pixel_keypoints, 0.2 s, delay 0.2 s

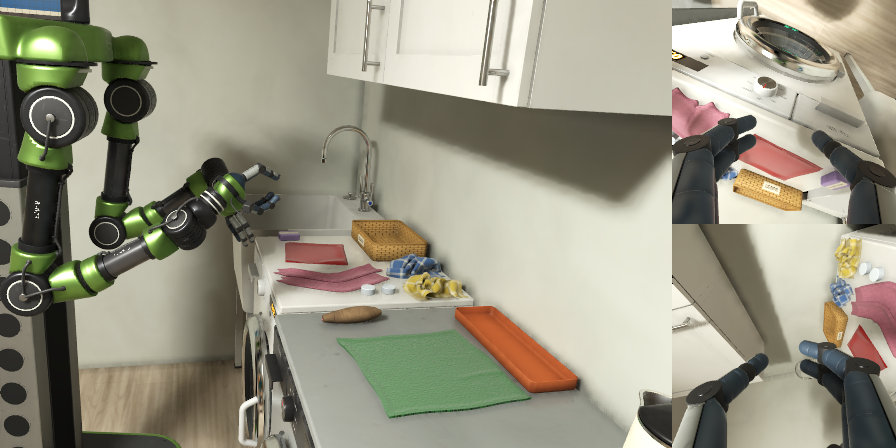R -151 -87 1353, 74 -15 65, -15 91 38, 33, tips 0 -26 146, 12 25 146, -12 25 146. L -289 45 1768, 40 86 30, -49 -8 87, 60, tips 0 39 145, 12 -38 147, -12 -38 147. Base. Camera 1466, 7 -96 -27

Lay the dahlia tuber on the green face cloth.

R399473512449466499441497503t500500500i500500500m500500500 L394469492408516495416522488t500500500i500499500m500499500
